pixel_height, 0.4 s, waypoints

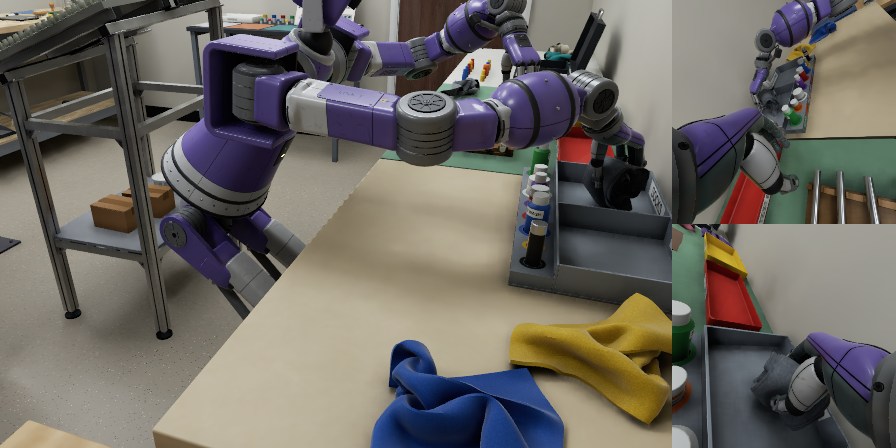R 525 392 977, 11 99 6, 88 -13 45, 31, tips 15 23 124, 21 69 125, 4 68 125, -13 64 122. L 417 302 1284, 0 100 0, -26 0 96, 42, tips 15 -18 124, 24 -75 125, 6 -76 125, -10 -40 66. Base. Camera 455, 0 45 89, 100 0 0

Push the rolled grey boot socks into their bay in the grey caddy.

R601187050495500509499t500501500i500500500m500501500r500500500 L512095152500500500501t500501500m500500500r500500500
